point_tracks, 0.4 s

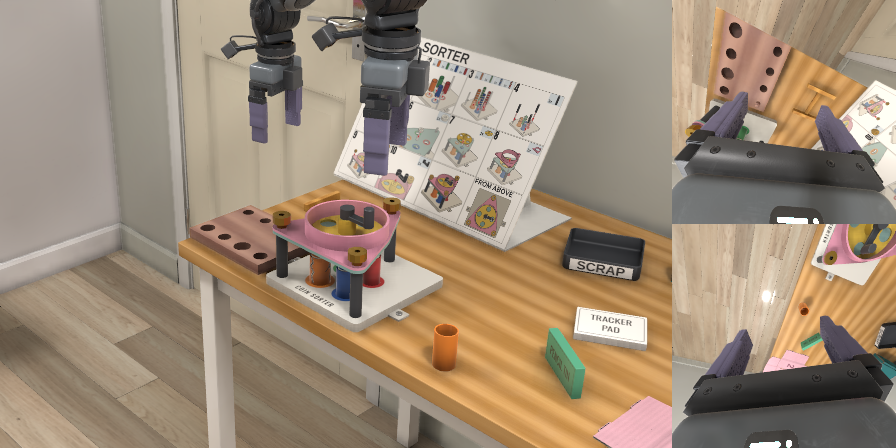R 63 -94 1179, -2 90 44, 28 -42 86, 94. L -106 -174 1685, -1 90 44, 52 -37 77, 94. Base. Camera 770, 2 -90 -44
0: (389.5, 54.5, 1.125)
1: (374.1, 164.9, 1.129)
2: (395.5, 132.7, 1.228)
10: (274.8, 60.3, 1.632)
11: (293.4, 116.4, 1.729)
12: (257.1, 135.2, 1.641)
base: (0.000, 0.000, 0.000)

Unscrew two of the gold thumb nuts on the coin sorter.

0: (389.8, 54.1, 1.125)
1: (374.6, 164.6, 1.129)
2: (396.0, 132.4, 1.227)
10: (275.1, 60.3, 1.631)
11: (293.7, 116.5, 1.728)
12: (257.4, 135.2, 1.641)
base: (0.023, -0.087, 0.252)
